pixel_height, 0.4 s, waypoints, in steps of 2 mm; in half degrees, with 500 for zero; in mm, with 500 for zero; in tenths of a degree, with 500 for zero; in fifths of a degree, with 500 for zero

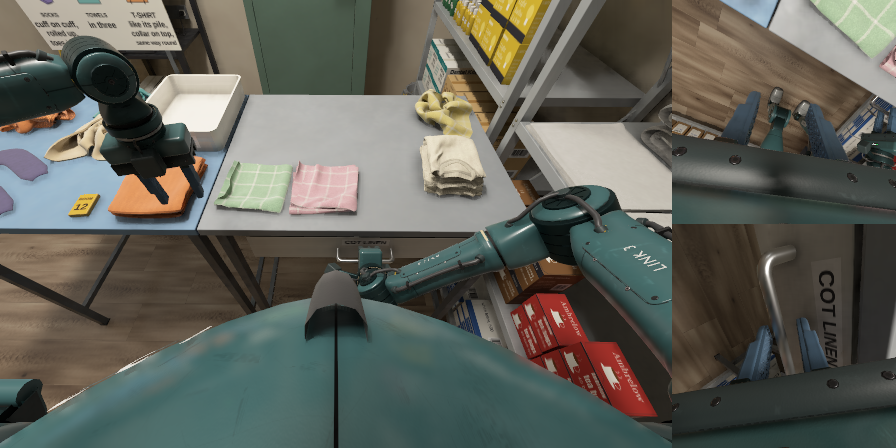R 73 609 348, -1 69 73, -1 -73 69, 28. L -279 357 342, 0 100 0, 97 0 26, 50. Base. Head 0 53. Camera 1347, 0 79 61, 100 0 0

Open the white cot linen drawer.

R364259368 L180192495500500500500 B500500500
